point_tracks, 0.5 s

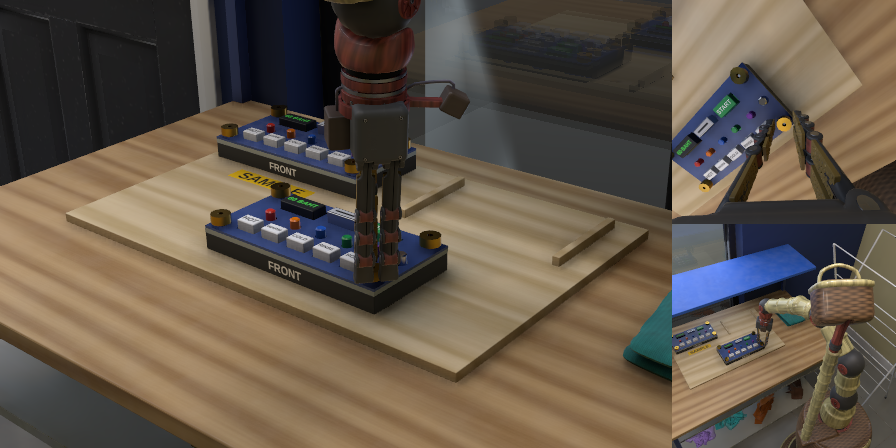R 38 31 1143, 1 88 47, 16 47 -87, 30. Base. Camera 589, -3 -91 -42
0: (372.3, 147.4, 1.086)
1: (366.7, 241.0, 1.165)
2: (375.8, 264.3, 1.122)
base: (0.000, 0.000, 0.000)

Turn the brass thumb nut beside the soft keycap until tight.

0: (372.5, 148.6, 1.086)
1: (359.6, 247.0, 1.155)
2: (382.0, 260.2, 1.131)
